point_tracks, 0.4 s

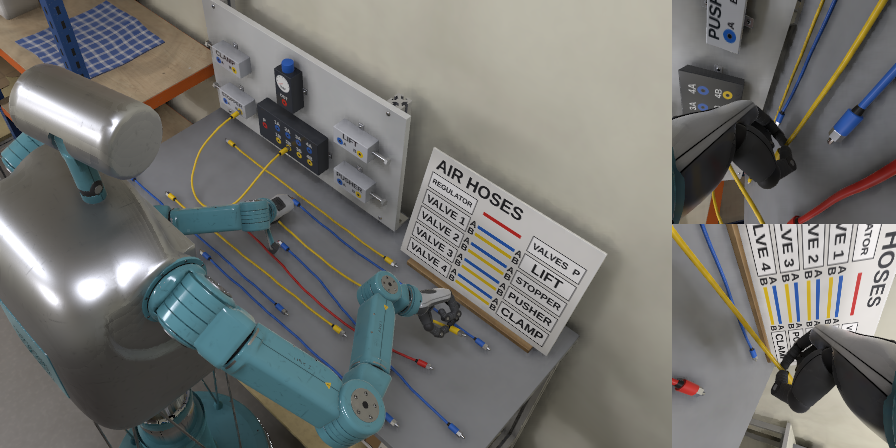R 248 227 1408, 51 80 32, 68 -60 41, 0, tips 17 37 106, 19 54 108, 7 45 63. L -164 -17 1729, -30 28 91, -68 60 -41, 0, tips 17 -37 106, 19 -53 108, 7 -44 68. Base. Camera 1337, 0 -64 -77
0: (424.6, 286.1, 1.370)
1: (448.1, 332.4, 1.404)
2: (453.8, 326.1, 1.412)
3: (0.017, 0.037, 0.106)
4: (0.019, 0.054, 0.108)
5: (0.007, 0.045, 0.063)
10: (283.1, 202.3, 1.620)
11: (269.8, 218.7, 1.725)
12: (275.3, 214.1, 1.733)
13: (0.017, -0.037, 0.106)
14: (0.019, -0.053, 0.108)
15: (0.007, -0.044, 0.068)
base: (0.000, 0.000, 0.000)

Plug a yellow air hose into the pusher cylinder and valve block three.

0: (424.6, 286.1, 1.370)
1: (448.1, 332.5, 1.404)
2: (453.9, 326.2, 1.412)
3: (0.018, 0.041, 0.104)
4: (0.020, 0.050, 0.105)
10: (282.8, 198.8, 1.610)
11: (269.4, 215.5, 1.715)
12: (275.0, 210.9, 1.723)
13: (0.018, -0.041, 0.104)
14: (0.020, -0.049, 0.105)
15: (0.007, -0.044, 0.064)
